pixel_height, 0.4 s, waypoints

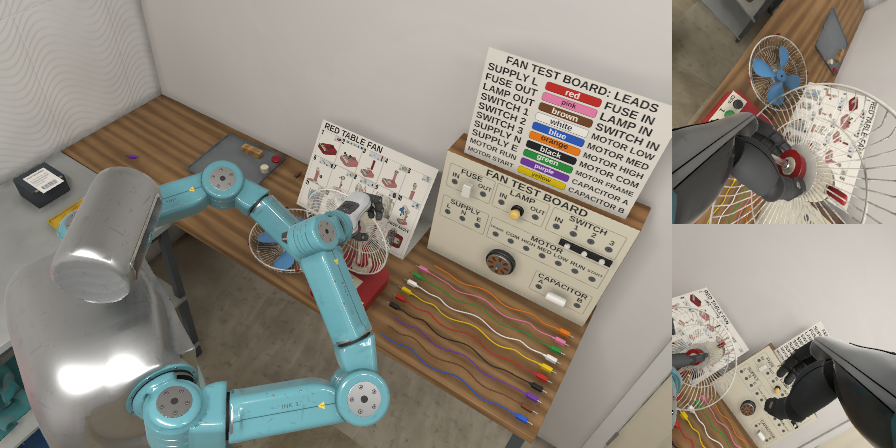R 87 811 800, 43 85 30, 38 -47 79, 34, tips 15 23 125, 21 71 125, 4 71 126. L 59 1015 990, 62 -1 78, 35 -89 -29, 41, tips 15 -17 124, 21 -73 126, 4 -73 125. Base. Camera 1281, 2 71 70, 100 -2 0

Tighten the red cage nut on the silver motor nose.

R368224470500500500501t500500500 L349227266500500500514t500505500i500492500m500492500 B500500500
